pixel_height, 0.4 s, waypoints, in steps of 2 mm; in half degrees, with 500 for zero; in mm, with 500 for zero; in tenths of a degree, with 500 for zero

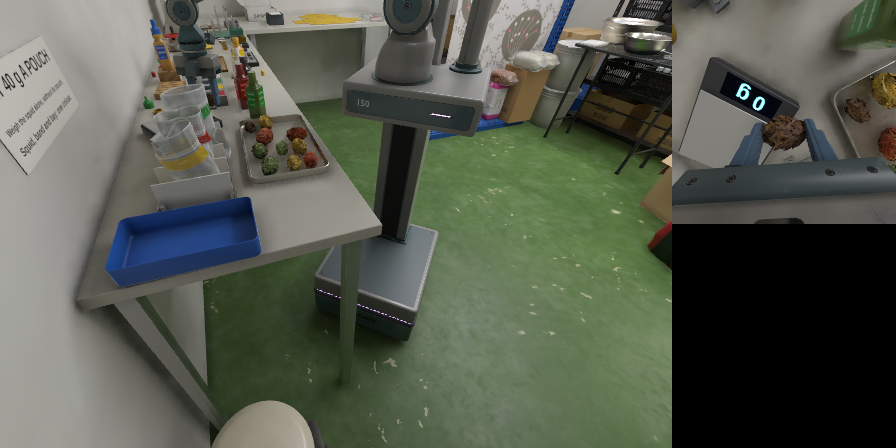R -383 325 928, -1 100 1, 99 1 -13, 49. Base. Camera 1236, 0 66 75, 100 0 0

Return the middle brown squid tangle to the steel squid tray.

R263104448500500499498 B500500500
